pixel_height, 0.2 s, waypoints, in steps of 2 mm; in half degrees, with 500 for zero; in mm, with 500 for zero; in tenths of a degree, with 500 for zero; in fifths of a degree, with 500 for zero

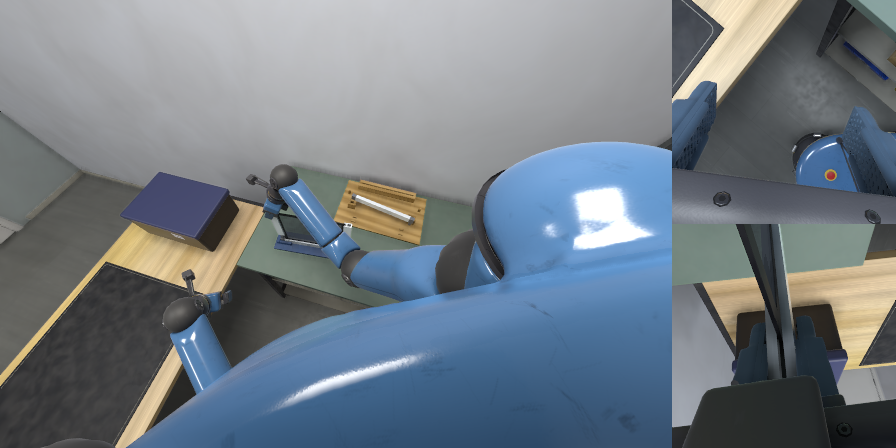R -234 682 440, -41 91 8, -19 0 -98, 20. L -401 757 158, -23 91 35, 96 16 24, 94. Base. Head -26 60. Camera 1720, 0 87 50, 100 0 0

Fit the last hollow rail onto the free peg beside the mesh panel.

R270213514500500500480 L211298482 B500500500
